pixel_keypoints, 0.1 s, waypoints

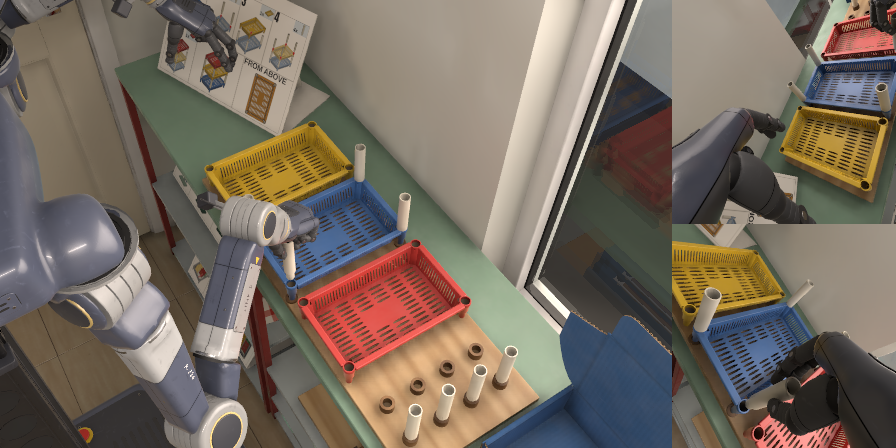R -86 41 1292, 1 62 78, 47 -69 55, 13, tips 16 31 124, 24 59 126, 6 59 125, -10 42 56, -22 42 51. L -262 -313 1391, 1 63 78, -99 -11 10, 96, tips 15 12 123, 24 -105 124, 6 -106 125, -10 -40 66, -21 -39 60. Base. Camera 1215, 0 -63 -78

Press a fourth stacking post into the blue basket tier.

R447470501448540504454528498t503522493i498489496m500490495r500500501l500500500 L354177499335252500393260500t500500500i499500500m500500500r500500501l500500500 B500500500
